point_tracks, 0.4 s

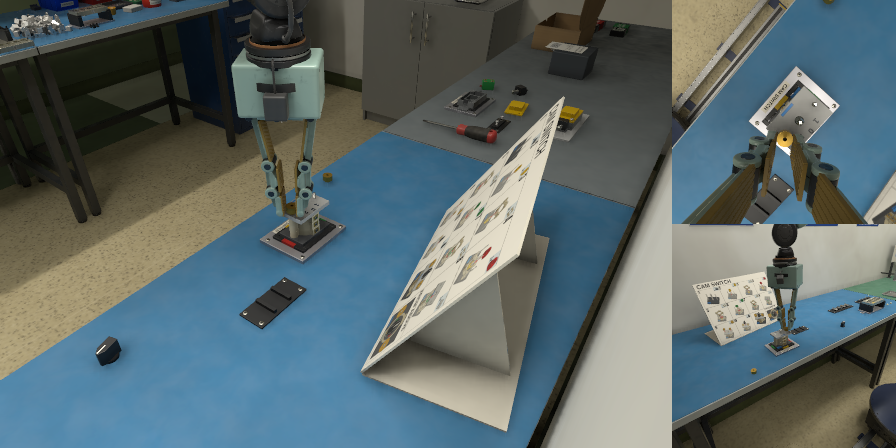R -76 -40 817, 1 80 59, 100 3 -6, 20. Base. Camera 553, -1 -81 -59
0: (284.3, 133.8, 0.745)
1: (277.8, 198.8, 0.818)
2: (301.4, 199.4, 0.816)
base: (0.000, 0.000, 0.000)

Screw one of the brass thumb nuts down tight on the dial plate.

0: (281.7, 133.6, 0.748)
1: (279.9, 195.5, 0.828)
2: (294.5, 202.5, 0.810)
